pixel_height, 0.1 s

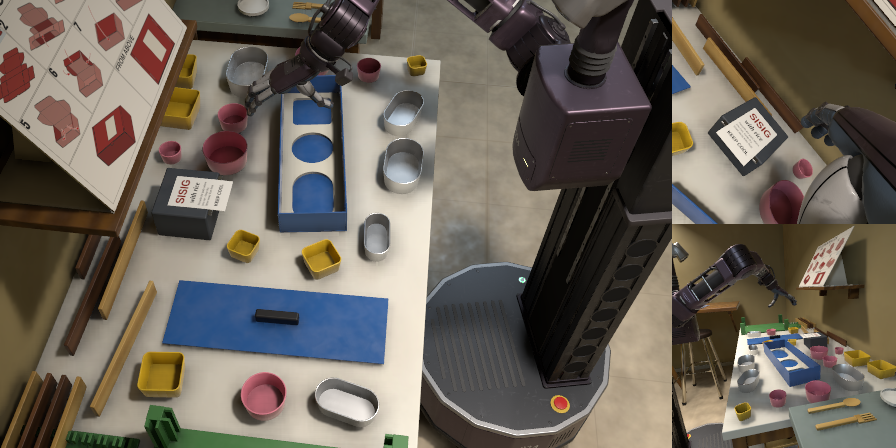R -81 932 963, 0 100 0, -99 0 -10, 81, tips 13 -31 89, 18 110 90, 3 110 91, -11 111 87, -26 105 71. Base. Camera 1196, 0 79 61, 100 0 0

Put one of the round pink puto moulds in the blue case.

R290112265500500500500i500500500m500500500r500499501l500501499 B512489521
